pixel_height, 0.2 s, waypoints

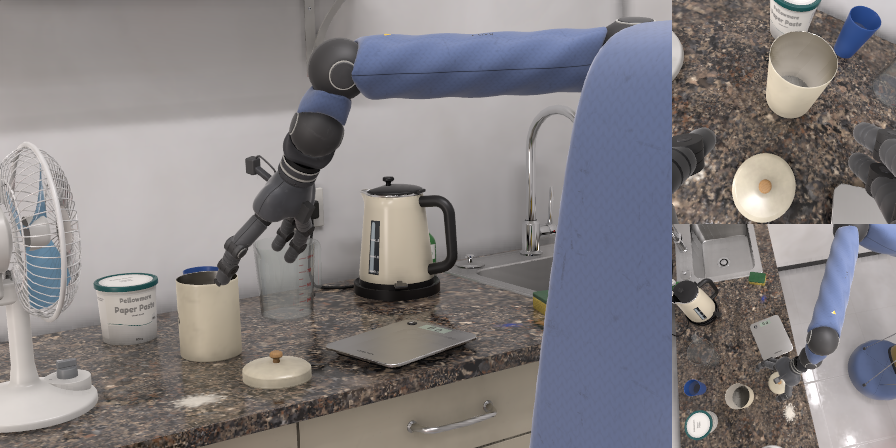R -140 350 1629, -41 81 43, 61 -11 78, 124, tips 0 -74 177, 15 73 178, -15 73 178. Camera 538, -1 18 98, 100 4 0

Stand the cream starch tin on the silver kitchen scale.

R245255188497507507501t500499500i500501500m500500500
